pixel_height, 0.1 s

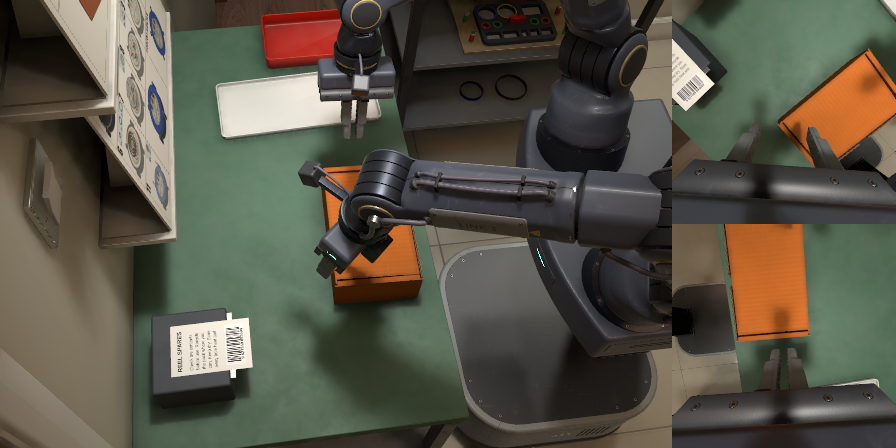R 51 888 689, 0 97 -24, -99 -3 -11, 9. L 30 876 459, -20 97 14, 63 2 78, 60. Base. Camera 1035, 2 87 50, 100 -3 0

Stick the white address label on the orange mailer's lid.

R352129147500500500501 L341265165490524515492 B500500500
